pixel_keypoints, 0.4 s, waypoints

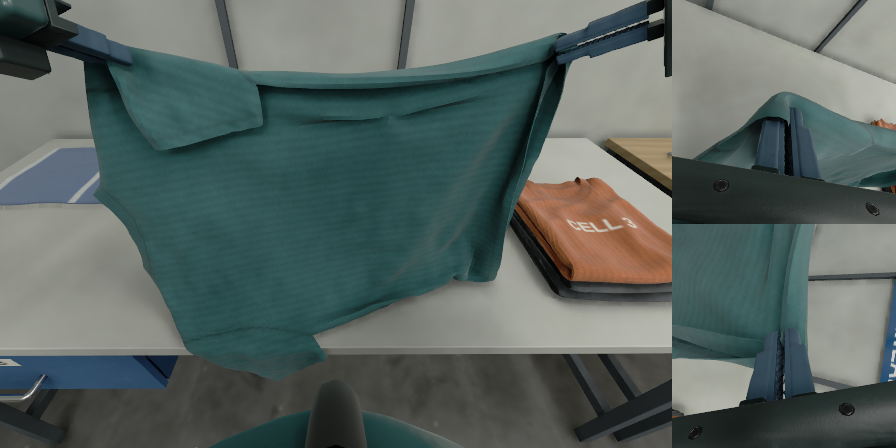R 271 -204 340, -68 1 74, -44 -80 -40, 4. L -255 -195 339, 32 -18 93, 94 -10 -34, 3. Base. Head 0 42. Camera 1315, 0 -74 -67

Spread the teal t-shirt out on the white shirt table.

R828218698697294657694267662 L203237729320281662304289661 B500500500 E500499
